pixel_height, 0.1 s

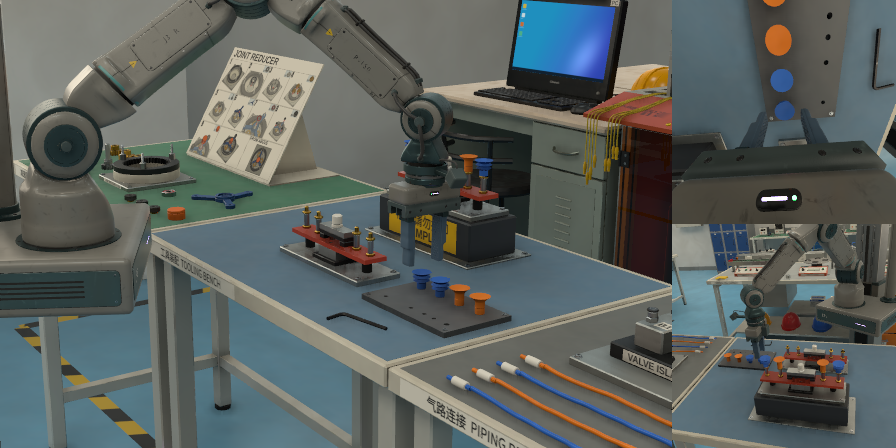R 137 526 1718, -1 100 -1, -83 -1 -56, 48. Base. Camera 591, 0 27 96, 100 0 0

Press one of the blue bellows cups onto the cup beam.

R421254065500500500500 B500500500
